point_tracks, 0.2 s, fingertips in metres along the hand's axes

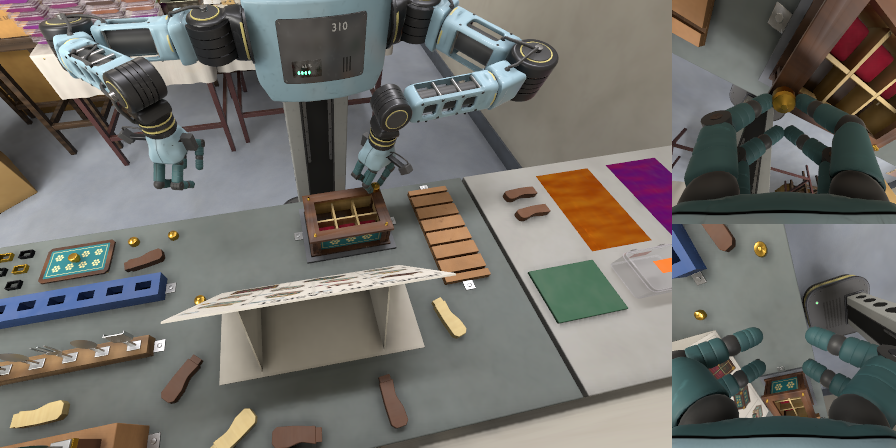R -320 -98 690, 1 57 82, 10 -82 57, 35, tips 19 -25 110, 19 26 110, -19 26 110, -19 -26 110. L 87 -109 801, -9 53 85, -73 54 -42, 19, tips 19 18 131, 19 -18 131, -19 -7 127, -19 8 127. Base. Camera 691, -1 -57 -82
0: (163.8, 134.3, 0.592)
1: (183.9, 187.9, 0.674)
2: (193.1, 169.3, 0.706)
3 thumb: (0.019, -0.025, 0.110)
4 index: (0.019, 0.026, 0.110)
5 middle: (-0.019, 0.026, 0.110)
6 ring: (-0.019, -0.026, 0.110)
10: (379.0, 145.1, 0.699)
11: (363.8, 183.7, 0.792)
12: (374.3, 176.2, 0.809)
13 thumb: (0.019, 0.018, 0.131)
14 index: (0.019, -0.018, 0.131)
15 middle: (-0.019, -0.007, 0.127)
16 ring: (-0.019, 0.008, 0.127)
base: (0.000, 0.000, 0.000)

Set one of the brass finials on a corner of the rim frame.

0: (163.8, 134.2, 0.592)
1: (184.0, 187.8, 0.674)
2: (193.1, 169.3, 0.706)
4 index: (0.019, 0.026, 0.109)
10: (380.8, 145.4, 0.698)
11: (368.0, 178.9, 0.801)
12: (377.3, 178.0, 0.804)
13 thumb: (0.019, 0.010, 0.128)
14 index: (0.019, -0.006, 0.126)
15 middle: (-0.019, -0.006, 0.127)
16 ring: (-0.019, 0.007, 0.127)
